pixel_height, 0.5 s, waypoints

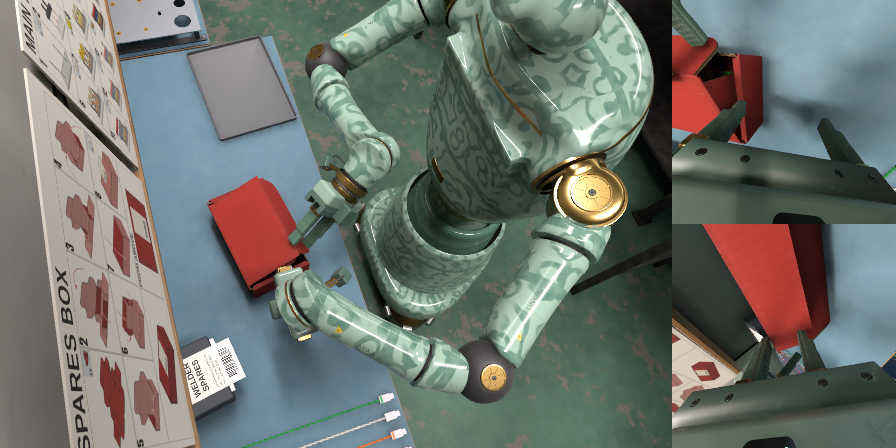R 35 891 342, -58 58 -57, 59 78 19, 37. L 16 929 224, -9 97 21, 33 23 -92, 101. Base. Camera 993, 10 92 39, 99 -11 0

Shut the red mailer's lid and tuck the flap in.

R299237117503481495515 L290305052496502496499 B500500500
